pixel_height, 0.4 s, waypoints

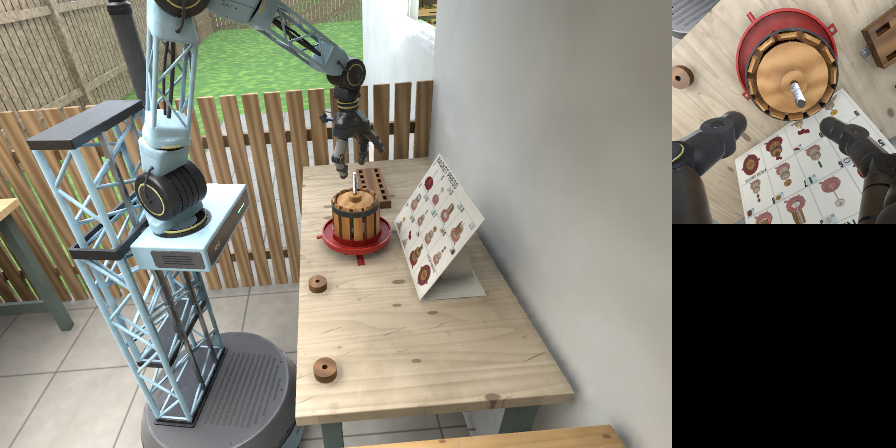R 21 529 1149, 3 100 4, 59 -5 80, 72, tips 0 -49 176, 30 119 161, 0 46 178, -30 117 163. Base. Camera 829, -3 54 84, 100 6 0

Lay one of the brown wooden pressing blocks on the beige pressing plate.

R347171320500500501510t500495500i500505496m500505500r500506495 B500500500
